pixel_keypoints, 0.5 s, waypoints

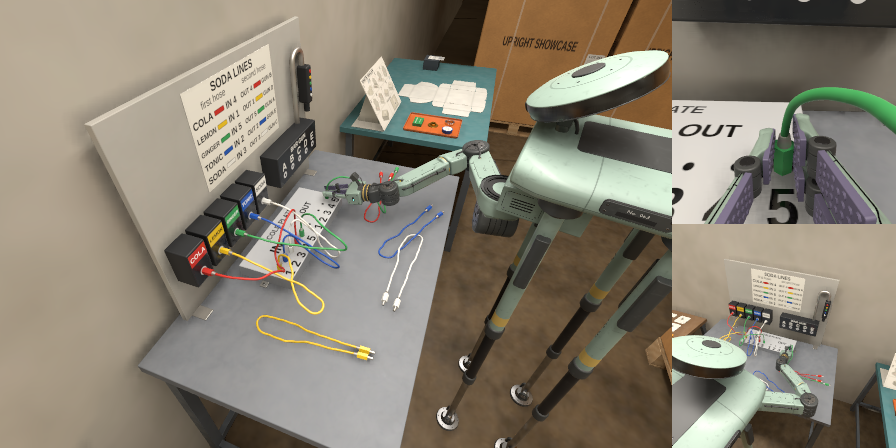R -30 -125 1407, -90 -6 43, 36 -64 68, 14. Base. Camera 915, -1 -75 -66

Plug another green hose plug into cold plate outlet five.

R520451500489456496494445502 B500500500
